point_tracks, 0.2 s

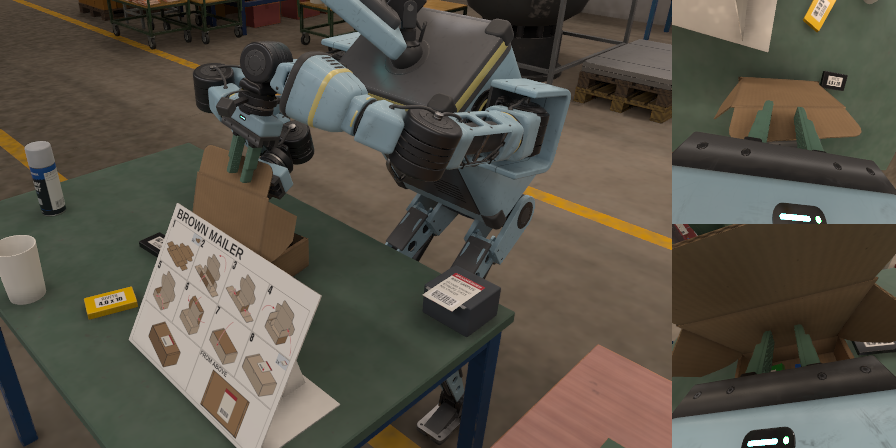R -202 -30 1223, -57 68 -46, -80 -30 52, 30. L -178 -98 1163, -29 87 41, -68 -48 55, 31. Base. Camera 727, 0 -87 -50
0: (269.5, 168.3, 1.279)
1: (241.0, 211.5, 1.210)
2: (222.8, 204.0, 1.236)
10: (254.0, 109.4, 1.114)
11: (230.9, 164.3, 1.177)
12: (247.1, 176.3, 1.149)
base: (0.000, 0.000, 0.000)

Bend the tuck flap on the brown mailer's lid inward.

0: (270.1, 169.2, 1.281)
1: (241.4, 212.2, 1.212)
2: (223.3, 204.7, 1.238)
10: (257.9, 120.0, 1.130)
11: (235.4, 173.6, 1.194)
12: (251.5, 185.6, 1.165)
